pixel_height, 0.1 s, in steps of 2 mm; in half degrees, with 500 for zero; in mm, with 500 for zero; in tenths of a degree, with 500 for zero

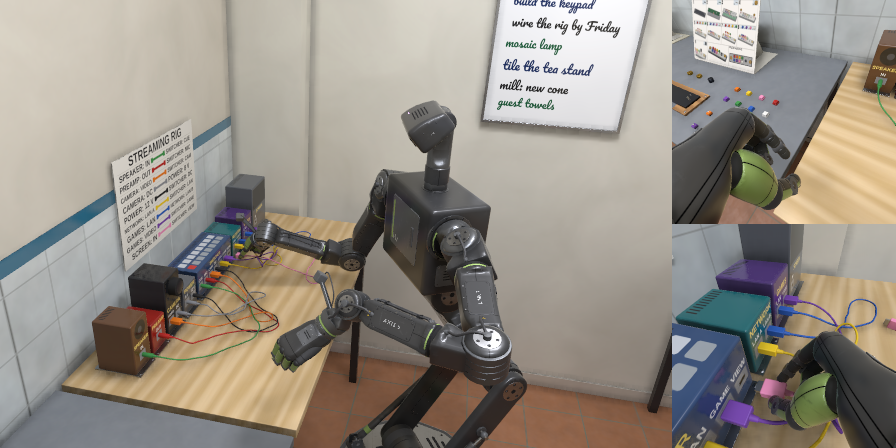R -292 974 1843, -57 81 16, 24 -2 97, 7, tips 15 32 124, 16 63 126, 7 45 62, -10 43 56, -22 42 51. L -86 845 1098, -29 87 39, 81 1 58, 10, tips 15 -29 124, 15 -65 126, 6 -43 74, -10 -40 66, -21 -39 59. Base. Camera 1826, 2 42 91, 100 -4 0

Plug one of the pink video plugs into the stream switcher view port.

R239252427503502501493t501513496i502485496m500500500r500500499l500500500 L284356490500500500499t499499500i500500500m500501499r500500499l500500500 B500500500
